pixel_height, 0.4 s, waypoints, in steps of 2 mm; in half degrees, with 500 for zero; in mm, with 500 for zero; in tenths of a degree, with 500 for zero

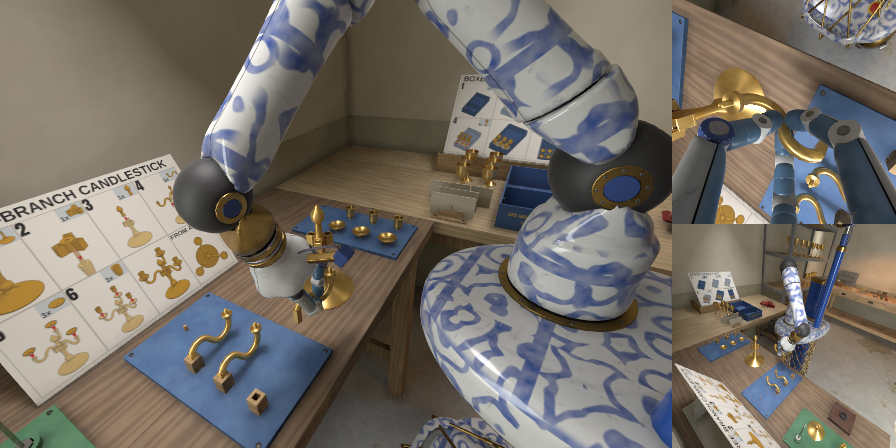R -53 348 379, 29 88 37, -57 47 -67, 4, tips 0 -10 145, 8 5 146, -9 6 146. Base. Camera 1274, -2 50 87, 100 5 0

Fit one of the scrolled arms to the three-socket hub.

R364224488501532497517t500521486i471484476m529484477 B500500500
